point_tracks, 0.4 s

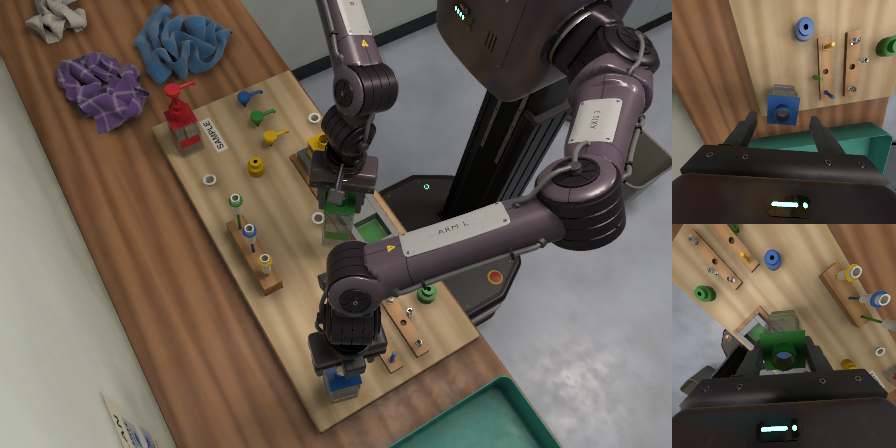R 8 -37 1113, -6 53 85, -99 -11 1, 55. L 14 225 1000, -3 47 88, 96 -22 16, 76. Base. Camera 1168, 3 -48 -88
0: (343.6, 162.4, 1.011)
1: (359.5, 205.0, 1.113)
2: (318.8, 200.4, 1.113)
10: (347.1, 338.0, 0.894)
11: (371.2, 353.2, 1.007)
12: (315.2, 368.3, 0.992)
base: (0.000, 0.000, 0.000)

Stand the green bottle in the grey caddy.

0: (364.9, 150.9, 1.006)
1: (377.1, 191.1, 1.112)
2: (339.6, 196.3, 1.101)
